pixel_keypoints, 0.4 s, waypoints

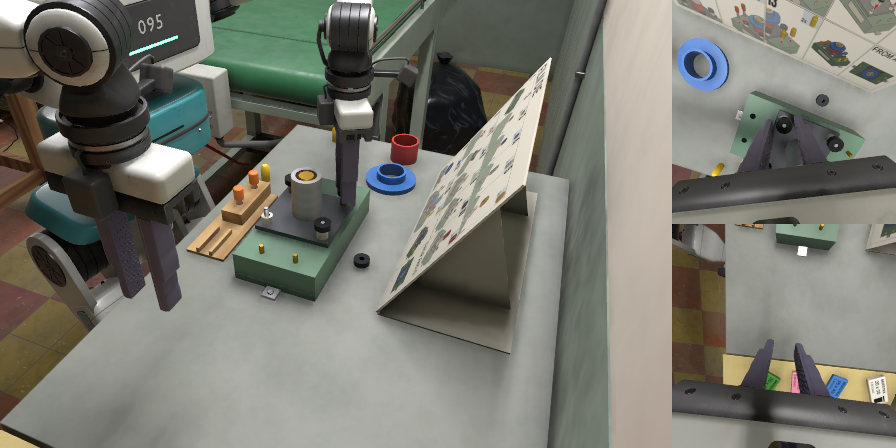R -191 67 548, -2 79 61, 92 25 -30, 35. L 16 -60 873, -2 79 61, 16 60 -78, 35. Base. Camera 577, 2 -79 -61

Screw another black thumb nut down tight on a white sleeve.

R289451501 L511345501522454510496436491
